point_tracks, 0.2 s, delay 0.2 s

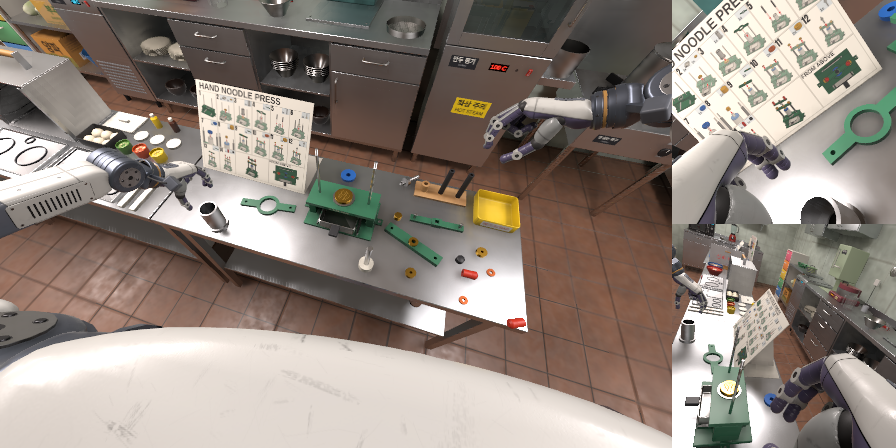R 327 -150 516, -43 54 72, -66 -73 16, 26, tips 15 26 124, 24 67 125, 7 67 125, -10 40 66, -21 39 60. L -391 -84 727, 0 53 85, -30 81 -51, 72, tips 15 -3 125, 24 -90 126, 6 -90 126, -10 -40 66, -22 -39 60. Base. Head 9 58. Camera 1502, 0 -53 -85
0: (561.7, 94.2, 0.430)
1: (506.7, 156.2, 0.512)
2: (489.2, 140.4, 0.519)
3: (0.015, 0.026, 0.124)
4: (0.024, 0.067, 0.125)
5: (0.007, 0.067, 0.125)
6: (-0.010, 0.040, 0.066)
7: (-0.021, 0.039, 0.060)
10: (174.6, 162.4, 0.626)
11: (187.3, 206.0, 0.704)
12: (206.1, 181.6, 0.751)
13: (0.015, -0.003, 0.125)
14: (0.024, -0.090, 0.126)
15: (0.006, -0.090, 0.126)
16: (-0.010, -0.040, 0.066)
17: (-0.022, -0.039, 0.060)
base: (0.000, 0.000, 0.000)
head: (0.157, 1.012)

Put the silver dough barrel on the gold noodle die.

0: (562.1, 94.3, 0.429)
1: (507.0, 156.4, 0.512)
2: (489.3, 140.4, 0.519)
6: (-0.010, 0.040, 0.065)
10: (175.8, 164.3, 0.632)
11: (188.3, 207.4, 0.710)
12: (206.8, 183.0, 0.757)
13: (0.015, -0.004, 0.125)
15: (0.006, -0.091, 0.126)
17: (-0.021, -0.039, 0.060)
head: (0.155, 1.011)
